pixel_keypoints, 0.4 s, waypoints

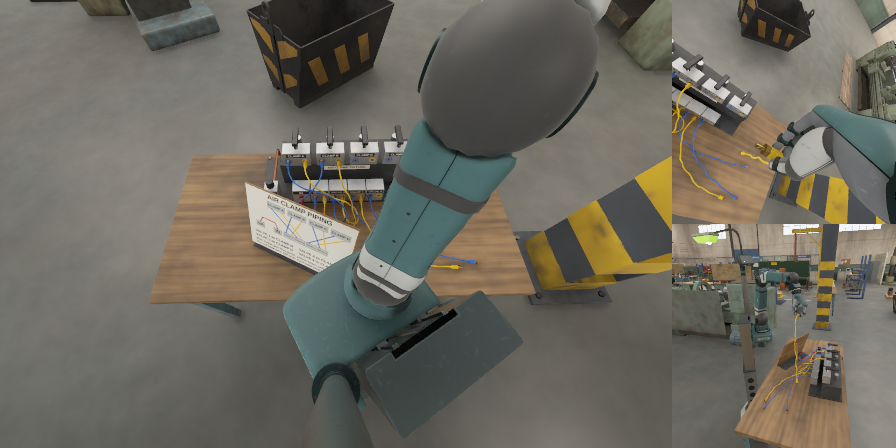R 316 -323 505, 7 70 71, 21 -70 68, 9, tips 15 33 124, 23 56 125, 4 57 124. Base. Head -30 63. Camera 1811, 0 -45 -89

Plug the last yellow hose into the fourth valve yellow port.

R747211623713315574709314565t503525491i497484493m500493497 B500500500 E501500
